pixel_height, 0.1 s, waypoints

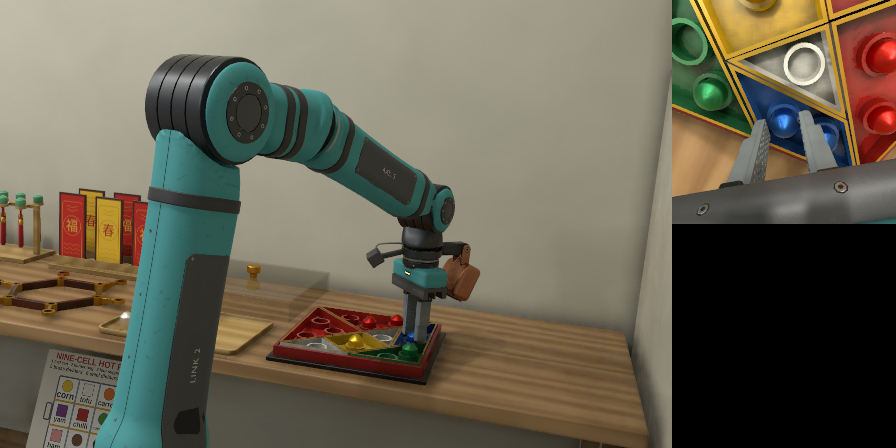R 169 426 1333, 0 100 0, -42 0 91, 31. Camera 468, 1 18 98, 100 -7 0

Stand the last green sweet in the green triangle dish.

R414322057500499500500
